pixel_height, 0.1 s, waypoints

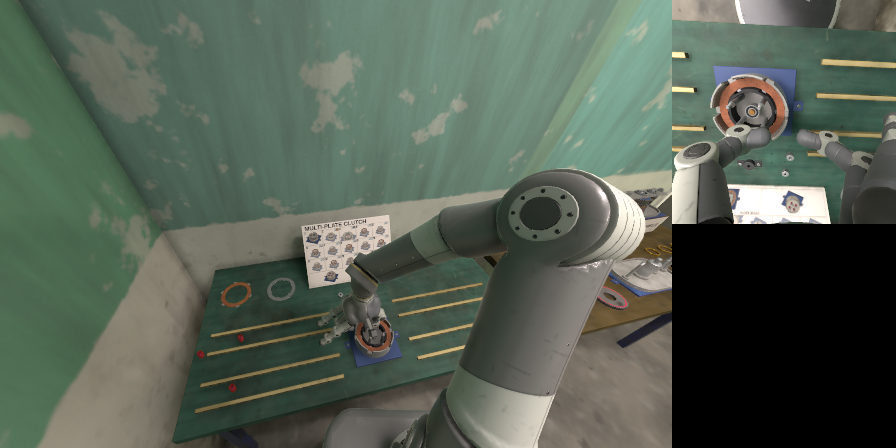R 75 744 382, 0 100 0, -98 0 -20, 31, tips 0 -28 159, 30 124 157, 0 26 161, -30 125 157. Base. Camera 865, 0 63 78, 100 0 0

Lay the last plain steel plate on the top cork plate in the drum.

R358326120499500501596t500442519i500500500m500553519r500500500 B500500500
